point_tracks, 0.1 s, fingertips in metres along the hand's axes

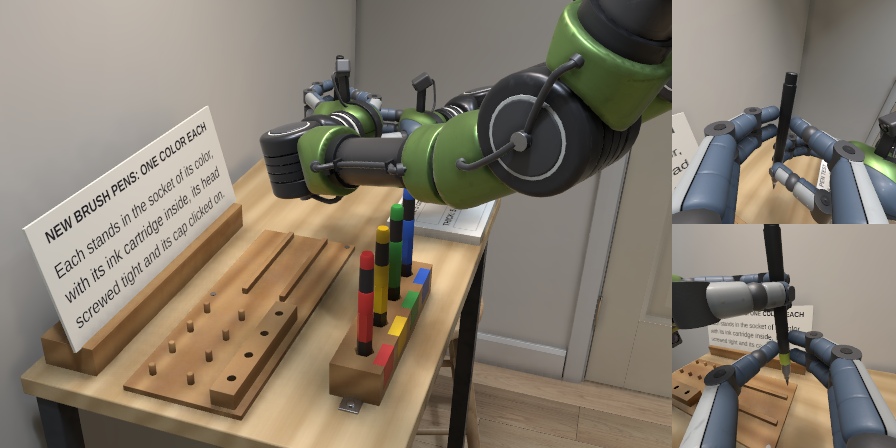R 8 -136 1124, -100 0 -5, -4 -50 87, 9, tips 0 -13 145, 12 12 146, -12 12 146. L 4 -182 1092, -10 -47 88, 100 -4 9, 11, tips 0 14 145, 12 -13 146, -12 -14 147. Base. Camera 585, 1 -88 -47
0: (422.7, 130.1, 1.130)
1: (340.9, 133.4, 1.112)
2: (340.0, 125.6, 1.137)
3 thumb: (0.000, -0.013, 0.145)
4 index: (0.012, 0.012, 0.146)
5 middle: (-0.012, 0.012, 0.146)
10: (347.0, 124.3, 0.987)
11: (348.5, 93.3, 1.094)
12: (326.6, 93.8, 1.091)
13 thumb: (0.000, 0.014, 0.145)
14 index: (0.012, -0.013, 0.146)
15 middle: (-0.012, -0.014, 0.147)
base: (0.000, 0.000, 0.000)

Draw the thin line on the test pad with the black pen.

0: (422.7, 130.1, 1.130)
1: (340.7, 132.2, 1.116)
2: (340.1, 126.8, 1.133)
3 thumb: (0.000, -0.007, 0.143)
4 index: (0.012, 0.007, 0.144)
5 middle: (-0.012, 0.007, 0.144)
10: (347.0, 124.3, 0.987)
11: (350.2, 93.2, 1.094)
12: (324.9, 93.9, 1.091)
13 thumb: (0.000, 0.017, 0.145)
14 index: (0.012, -0.017, 0.145)
15 middle: (-0.012, -0.016, 0.146)
